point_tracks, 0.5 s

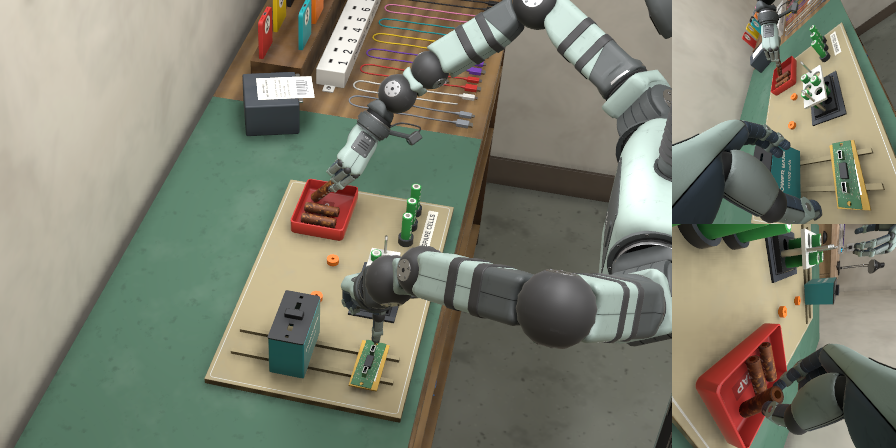R -3 -76 2070, -57 51 64, -25 64 -73, 6, tips 11 27 104, 13 52 105, 5 37 53, -8 36 48. L 47 145 1703, -2 75 66, 37 62 -69, 60, tips 12 -3 105, 20 -75 105, 5 -76 105, -9 -34 55. Base. Camera 2236, 2 -75 -66
0: (371.9, 145.6, 1.993)
1: (335.3, 177.6, 2.080)
2: (331.9, 186.1, 2.061)
3: (0.011, 0.027, 0.104)
4: (0.013, 0.052, 0.105)
5: (0.005, 0.037, 0.053)
6: (-0.008, 0.036, 0.048)
10: (369.1, 261.1, 1.623)
11: (376.1, 336.5, 1.675)
12: (355.9, 300.8, 1.730)
13: (0.012, -0.003, 0.105)
14: (0.020, -0.075, 0.105)
15: (0.005, -0.076, 0.105)
16: (-0.009, -0.034, 0.055)
base: (0.000, 0.000, 0.000)

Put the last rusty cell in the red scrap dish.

0: (363.8, 152.9, 2.010)
1: (341.0, 193.3, 2.099)
2: (338.4, 200.0, 2.084)
3: (0.016, 0.040, 0.100)
4: (0.015, 0.040, 0.101)
6: (-0.008, 0.037, 0.047)
10: (367.8, 261.3, 1.624)
11: (375.1, 336.8, 1.676)
12: (354.8, 300.8, 1.731)
15: (0.005, -0.075, 0.105)
